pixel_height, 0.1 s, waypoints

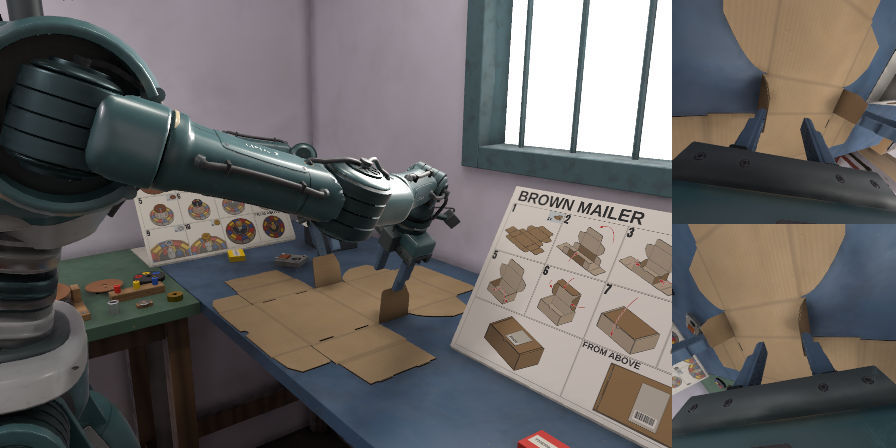R 95 358 993, -25 90 37, 51 45 -74, 50. L -24 358 1167, 26 90 -36, 51 -44 -74, 50. Base. Camera 451, 0 25 97, 100 2 0

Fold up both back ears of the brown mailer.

R372285054504500504501 L340270054494501497501 B500500500
